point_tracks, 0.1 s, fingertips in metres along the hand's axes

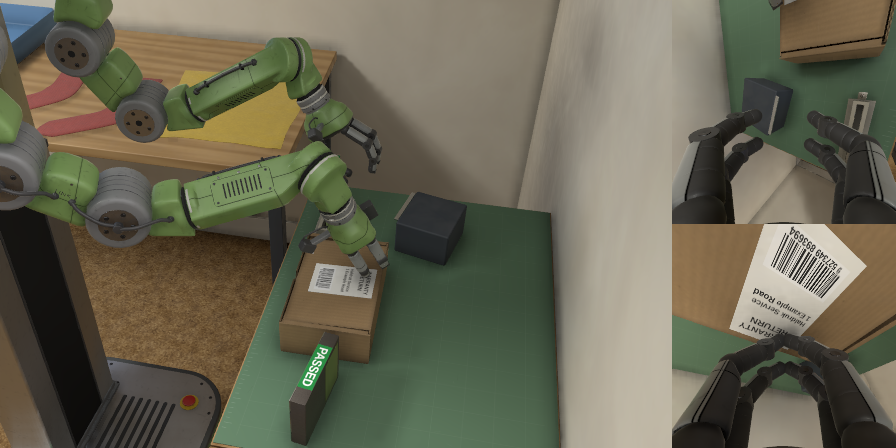R 64 72 1320, 38 61 69, -37 -59 72, 0, tips 19 -5 146, 18 6 147, -18 7 147, -18 -5 147. L 44 -108 1431, 53 77 36, -81 34 48, 50, tips 18 33 147, 18 -33 147, -18 -33 147, -18 33 146. Base. Camera 978, 1 -78 -63
0: (346.3, 222.3, 1.237)
1: (373.0, 266.6, 1.313)
2: (368.5, 259.7, 1.327)
3 thumb: (0.019, -0.005, 0.146)
4 index: (0.018, 0.006, 0.147)
5 middle: (-0.018, 0.007, 0.147)
6 ring: (-0.018, -0.005, 0.147)
10: (324.9, 117.4, 1.388)
11: (343.2, 174.3, 1.448)
12: (372.6, 161.0, 1.414)
13 thumb: (0.018, 0.033, 0.147)
14 index: (0.018, -0.033, 0.147)
15 middle: (-0.018, -0.033, 0.147)
16 ring: (-0.018, 0.033, 0.146)
base: (0.000, 0.000, 0.000)

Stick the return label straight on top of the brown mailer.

0: (350.7, 218.2, 1.222)
1: (377.8, 263.1, 1.298)
2: (373.3, 256.2, 1.313)
3 thumb: (0.019, 0.001, 0.144)
4 index: (0.018, -0.005, 0.142)
5 middle: (-0.018, -0.002, 0.143)
6 ring: (-0.018, 0.004, 0.143)
10: (325.3, 117.5, 1.388)
11: (343.5, 174.4, 1.448)
12: (373.0, 161.1, 1.415)
15 middle: (-0.018, -0.032, 0.146)
